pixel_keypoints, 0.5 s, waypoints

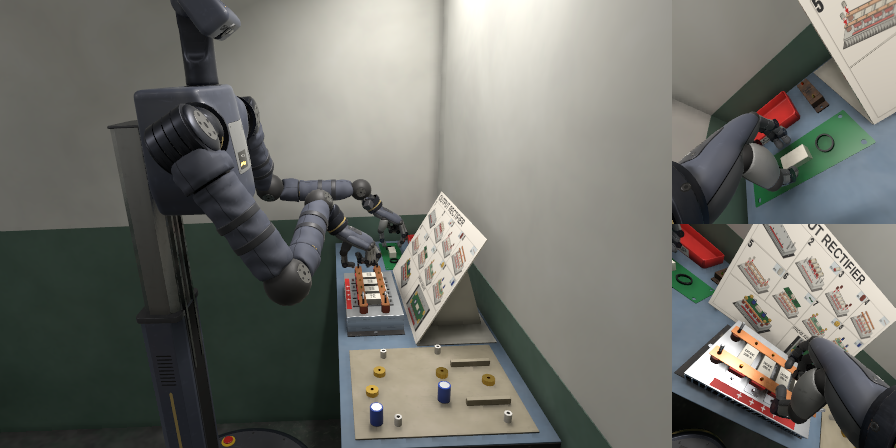R 67 123 1221, 4 95 32, 100 -4 1, 15, tips 17 26 106, 17 68 108, 6 43 74, -10 40 65, -21 39 59. L 197 67 1574, 4 95 32, -100 4 1, 36, tips 15 -21 125, 24 -73 125, 6 -73 125, -10 -40 66, -22 -39 60. Base. Camera 1475, -4 -95 -32

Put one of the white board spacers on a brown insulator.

R522503500509565500537563500t500474518i501530517m498528545r500501500l501499500 L554479500549528500561527500t500500500i500500500m500500499r500500499l500500500 B500500500
